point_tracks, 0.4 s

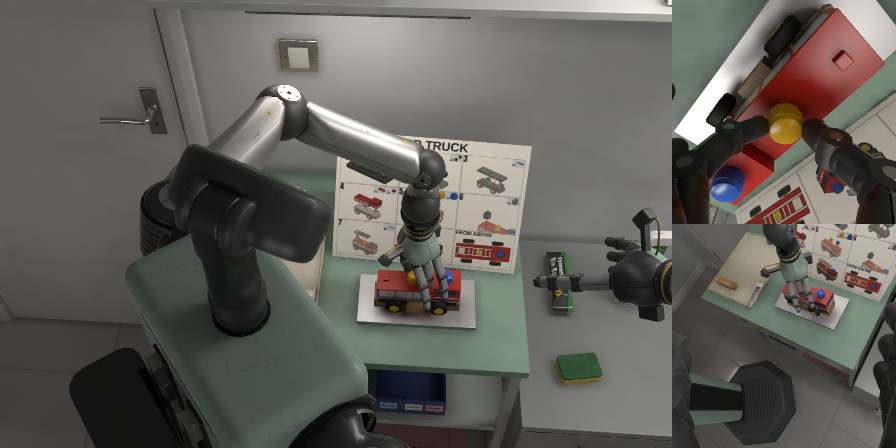R 365 67 1142, -49 -6 87, 86 -23 47, 126, tips 0 -75 145, 23 74 147, 0 74 147, -23 74 147. L 166 106 1640, 2 63 77, -53 -65 55, 21, tips 0 21 145, 23 -78 145, 0 -18 146, -23 -77 145. Base. Camera 1443, -3 -64 -77
0: (649.4, 278.0, 1.038)
1: (545.2, 280.8, 1.109)
2: (614.9, 255.8, 1.176)
3: (0.000, -0.075, 0.145)
4: (0.023, 0.074, 0.147)
5: (0.000, 0.074, 0.147)
6: (-0.023, 0.074, 0.147)
10: (416.6, 238.2, 1.547)
11: (407.5, 266.4, 1.651)
12: (418.7, 279.7, 1.628)
13: (0.000, 0.021, 0.145)
14: (0.023, -0.078, 0.145)
15: (0.000, -0.018, 0.146)
16: (-0.023, -0.077, 0.145)
base: (0.000, 0.000, 0.000)

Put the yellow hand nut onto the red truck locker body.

0: (649.4, 278.0, 1.038)
1: (545.2, 280.8, 1.109)
2: (614.9, 255.8, 1.177)
10: (416.4, 239.7, 1.550)
11: (409.4, 270.2, 1.650)
12: (416.6, 278.6, 1.635)
13: (0.000, 0.012, 0.142)
14: (0.023, -0.079, 0.145)
15: (0.000, -0.005, 0.142)
16: (-0.023, -0.078, 0.145)
